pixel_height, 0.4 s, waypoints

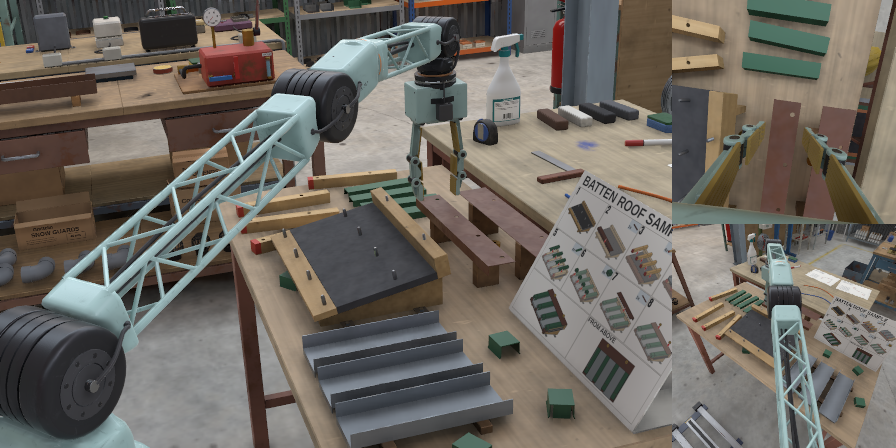R 189 695 1862, 0 100 0, 96 0 27, 74. Base. Camera 816, -2 38 92, 100 6 0

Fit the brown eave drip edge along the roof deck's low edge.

R436196094500500500500 B500500500
